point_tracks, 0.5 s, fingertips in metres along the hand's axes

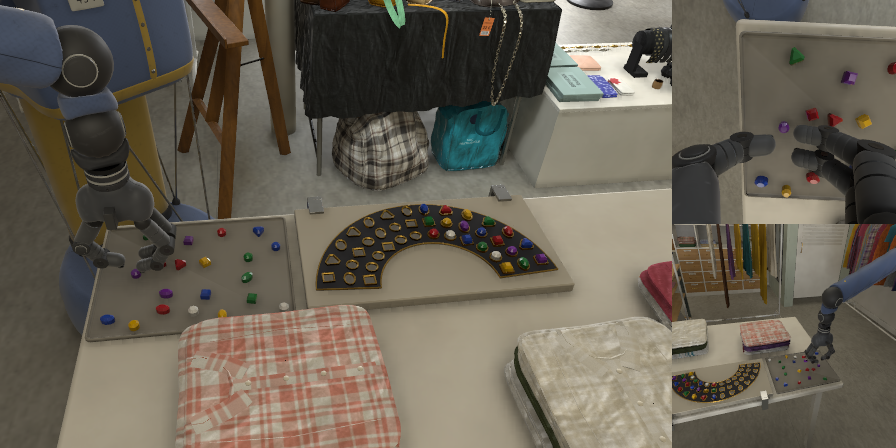R -342 67 971, -4 74 67, 99 -5 12, 19, tips 0 -21 158, 15 20 160, -15 20 160. Base. Camera 725, 3 -75 -66
0: (116.3, 208.2, 0.891)
1: (119.2, 263.4, 0.969)
2: (143.3, 262.0, 0.973)
3 thumb: (0.000, -0.021, 0.158)
4 index: (0.015, 0.020, 0.160)
5 middle: (-0.015, 0.020, 0.160)
base: (0.000, 0.000, 0.000)

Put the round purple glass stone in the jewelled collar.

0: (118.2, 215.6, 0.898)
1: (121.5, 270.0, 0.976)
2: (145.1, 268.6, 0.980)
